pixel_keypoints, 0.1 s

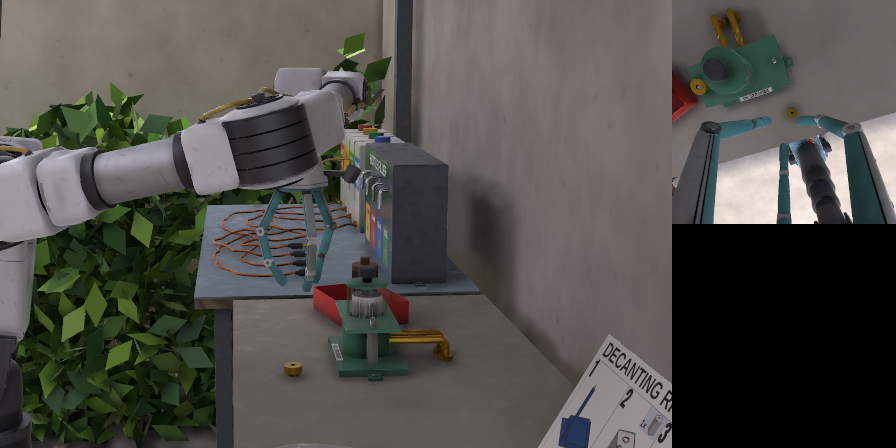R -54 87 1601, 0 98 19, -68 14 -72, 45, tips 0 -29 200, 25 15 200, -25 15 199. Camera 1377, 0 -98 -18

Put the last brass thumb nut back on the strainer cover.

R456537497472644494441653500t500500500i501499500m500500500
